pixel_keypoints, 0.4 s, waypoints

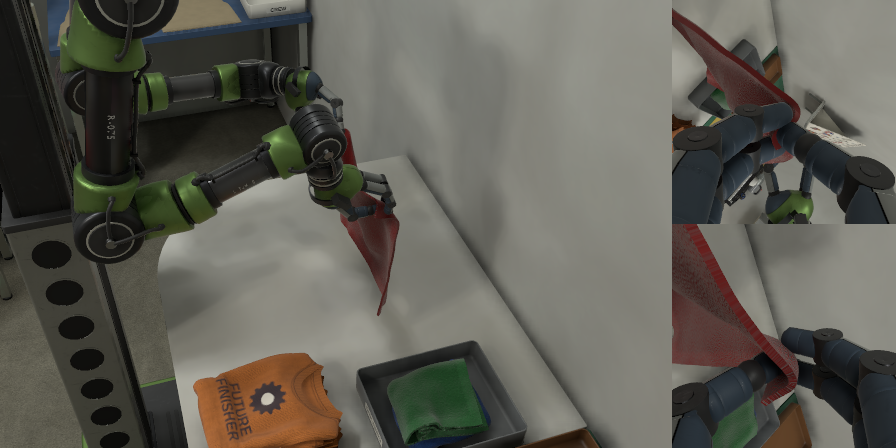R 83 -31 1309, 71 29 65, 66 -59 -46, 0, tips 0 -5 141, 12 7 144, -12 6 144. L 4 -195 1497, 65 73 -21, 60 -66 -46, 0, tips 0 1 144, 12 -3 146, -12 -5 146. Base. Camera 1152, 0 -76 -65

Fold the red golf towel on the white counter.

R498440501540479502550467500t500520487i500483491m500483492 L464295499504352500498362500t500471480i500523486m500524486 B500500500
